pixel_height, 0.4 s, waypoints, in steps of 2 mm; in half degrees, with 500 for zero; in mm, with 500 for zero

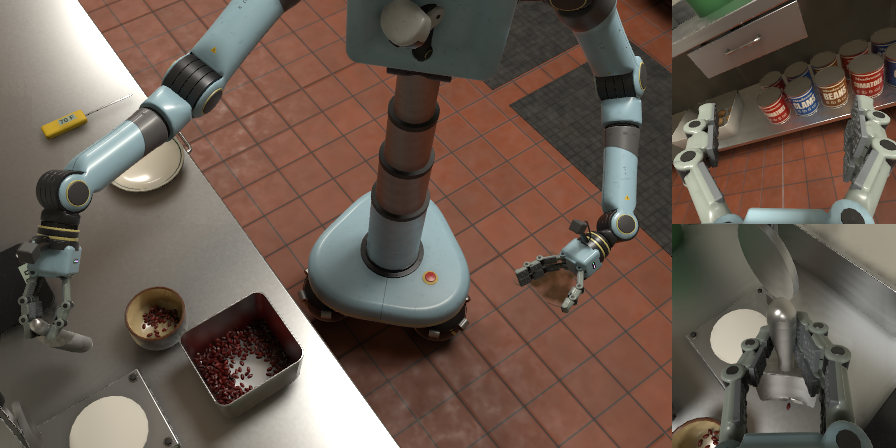R -455 1057 471, -13 52 -84, -99 -6 12, 16. L 437 1305 674, -77 19 -61, -49 42 76, 104. Camera 2168, 1 84 54, 100 -1 0

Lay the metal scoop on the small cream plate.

R074310576502482497484 L539293432
